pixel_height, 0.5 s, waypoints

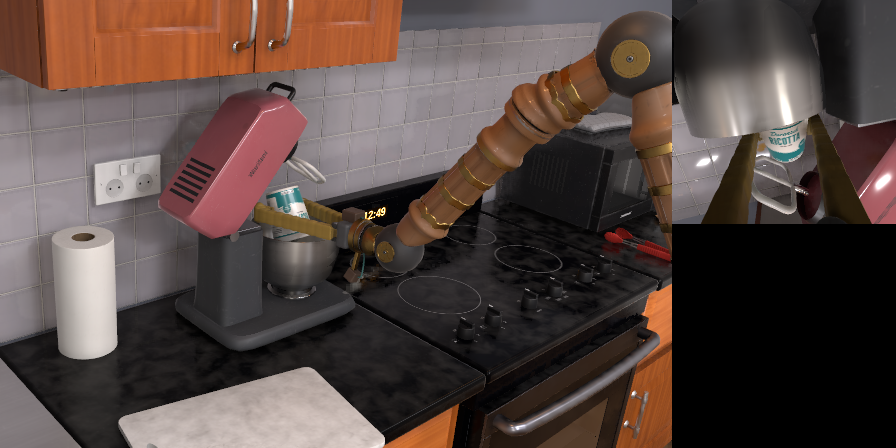R -77 579 1548, -76 5 65, -65 -3 -76, 87. Camera 806, 3 36 93, 100 -8 0

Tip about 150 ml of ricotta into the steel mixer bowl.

R265189266500500500489
